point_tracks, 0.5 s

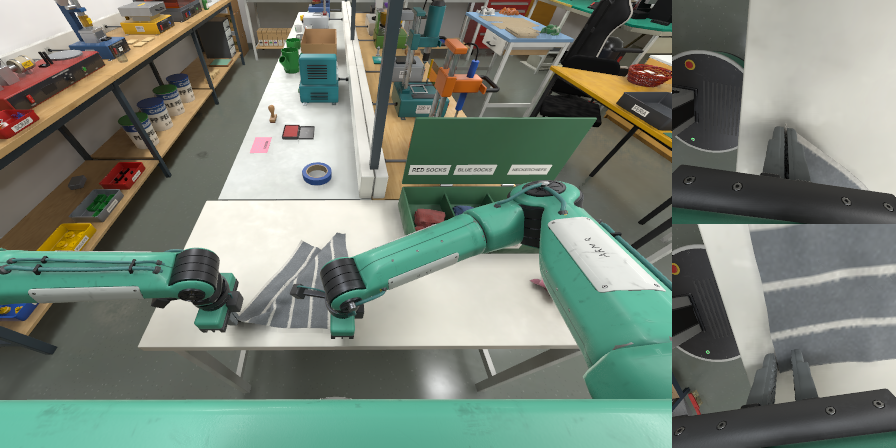R 13 239 614, 0 64 77, 0 -77 64, 17. L -244 224 606, 0 65 76, 0 -76 65, 2. Base. Head 0 49. Camera 632, 0 -66 -75
0: (341.3, 302.5, 0.522)
1: (340.3, 331.0, 0.602)
2: (340.1, 315.0, 0.626)
10: (213.2, 295.4, 0.515)
11: (232.8, 313.3, 0.613)
12: (230.4, 322.5, 0.599)
base: (0.000, 0.000, 0.000)
head: (-0.001, 0.849)

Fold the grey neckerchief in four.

0: (341.1, 300.3, 0.528)
1: (340.3, 326.9, 0.610)
2: (340.1, 315.4, 0.628)
10: (213.3, 295.2, 0.515)
11: (232.7, 313.6, 0.613)
12: (230.5, 322.1, 0.599)
